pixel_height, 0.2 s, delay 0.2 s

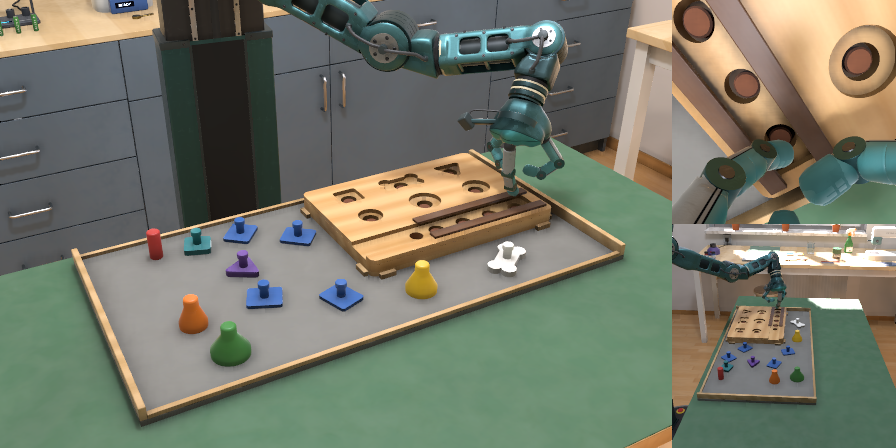R 299 628 1200, 0 100 0, 58 0 82, 11, tips 0 -1 153, 17 10 113, -17 10 113. Base. Camera 699, -1 50 86, 100 2 0

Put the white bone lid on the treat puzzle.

R514181080500500500499t500500500i500500500m500500501 B500500500
